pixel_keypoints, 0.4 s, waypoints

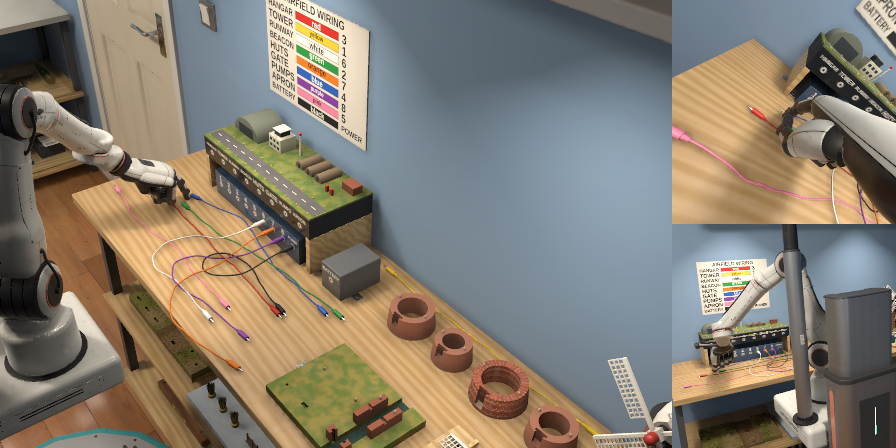R -477 -39 2051, 4 80 60, 84 -34 41, 0, tips 47 111 134, 41 155 173, 8 57 91, -14 53 84, -31 54 78. Base. Camera 1181, 0 -81 -59

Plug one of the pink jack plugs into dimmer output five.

R318421503323478502330474502t500500500i500500500m500500500r500500500l500500500 B500500500
